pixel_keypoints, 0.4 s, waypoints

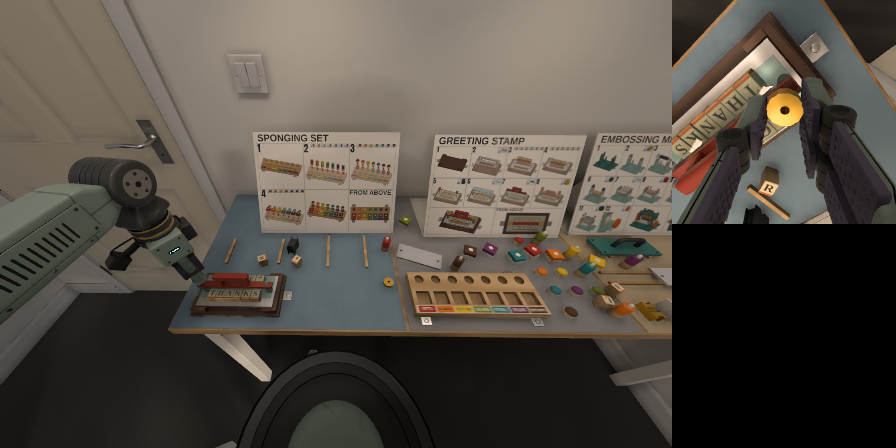R -314 110 499, 0 69 72, -75 -48 46, 23. Base. Head 0 46. Camera 539, 0 -70 -72

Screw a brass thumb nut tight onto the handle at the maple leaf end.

R331523510363580513357568505 B500500500
